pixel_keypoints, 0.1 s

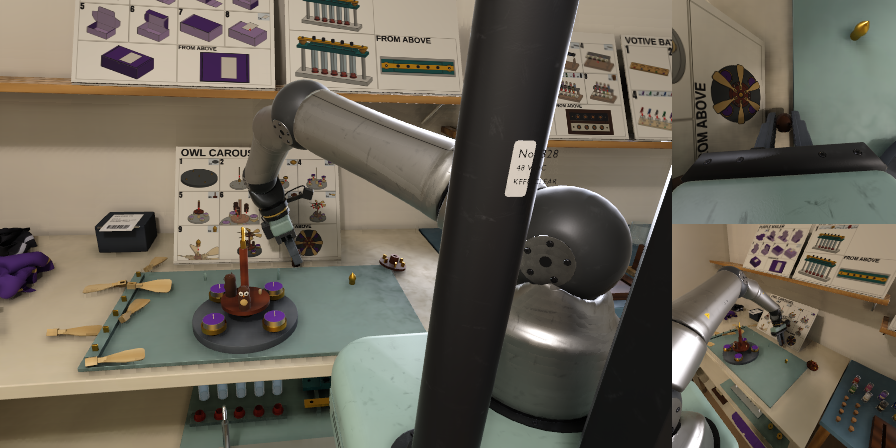R -99 81 1053, 33 85 42, 22 36 -91, 21. Camera 1295, 4 -93 -36

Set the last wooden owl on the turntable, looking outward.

R441475494458533491461542497
